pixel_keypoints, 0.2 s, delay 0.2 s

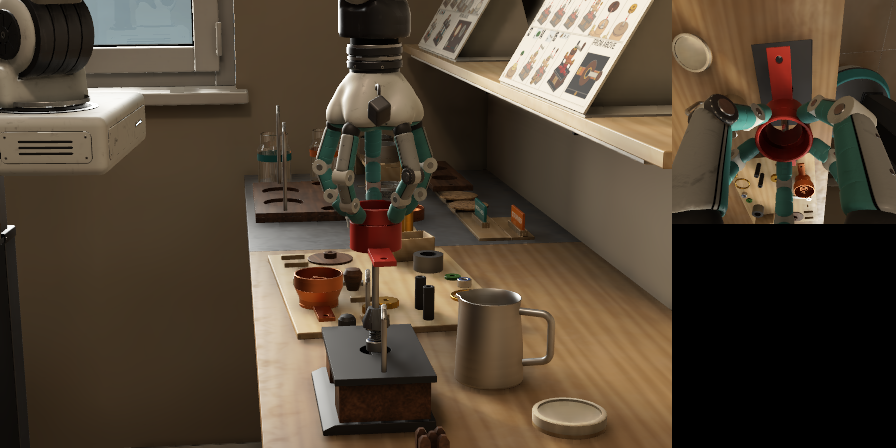R 44 -21 1220, 2 97 23, -60 -17 78, 52, tips 0 -34 146, 32 -10 146, 20 28 146, -20 28 146, -32 -10 146. Base. Camera 488, -1 -97 -22

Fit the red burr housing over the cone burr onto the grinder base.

R538349505555514510523501500t500512495i483505493m489486493r510486493l516505493 B500500500
